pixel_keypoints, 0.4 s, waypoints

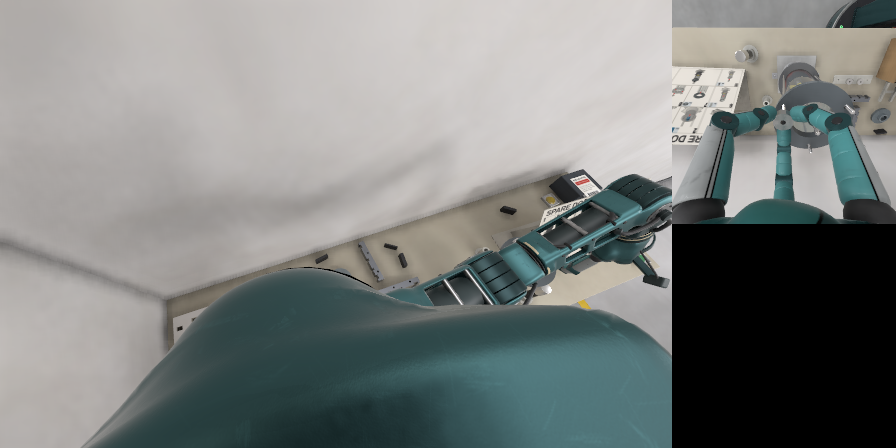R 541 83 602, 0 47 88, -98 -16 9, 19, tips 0 -19 152, 15 9 152, -15 9 152. Base. Head -20 62. Camera 1700, 0 -47 -88

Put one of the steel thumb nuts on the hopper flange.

R775519505732552505721550503t500511495i487492493m514492493 B500500499
